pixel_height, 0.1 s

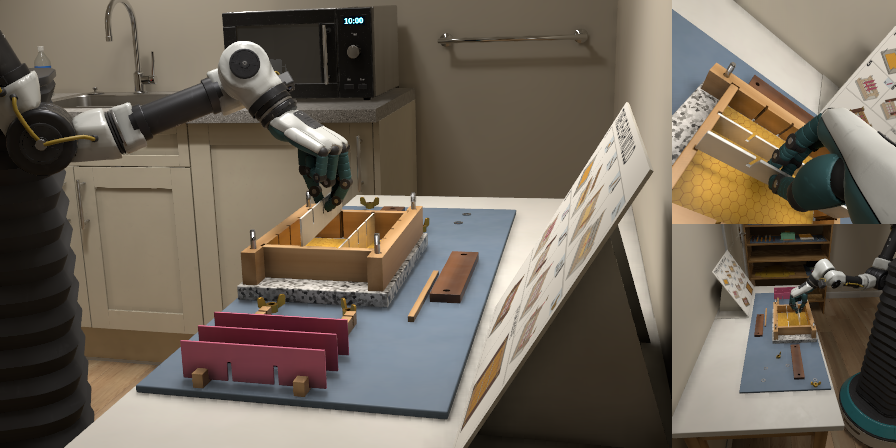R -26 277 1251, 3 100 -3, 94 -4 -34, 0, tips 15 39 124, 25 51 126, 6 53 125, -10 43 56, -22 42 51. Base. Camera 387, -1 24 97, 100 4 0

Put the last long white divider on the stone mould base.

R325204104t503515495i497491496m499494496r500500500l501499501
